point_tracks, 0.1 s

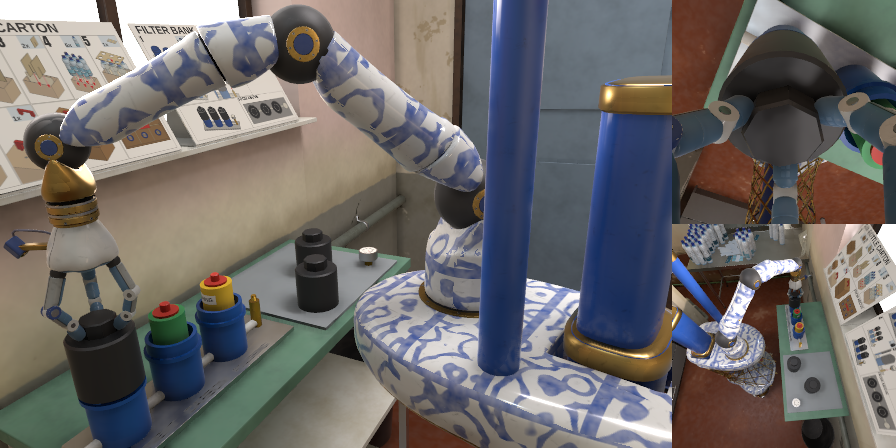R -335 136 698, 4 94 33, 51 -30 80, 42, tips 0 -30 146, 25 15 146, -24 15 146. Base. Camera 541, -5 -94 -32
0: (79.5, 240.2, 0.659)
1: (76.8, 330.0, 0.673)
2: (116.6, 309.8, 0.723)
3: (0.000, -0.030, 0.146)
4: (0.025, 0.015, 0.146)
5: (-0.024, 0.015, 0.146)
base: (0.000, 0.000, 0.000)

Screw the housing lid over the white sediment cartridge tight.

0: (78.2, 238.8, 0.657)
1: (78.1, 323.4, 0.685)
2: (114.5, 313.2, 0.708)
3: (0.000, -0.007, 0.136)
4: (-0.002, -0.001, 0.131)
5: (0.002, -0.005, 0.130)
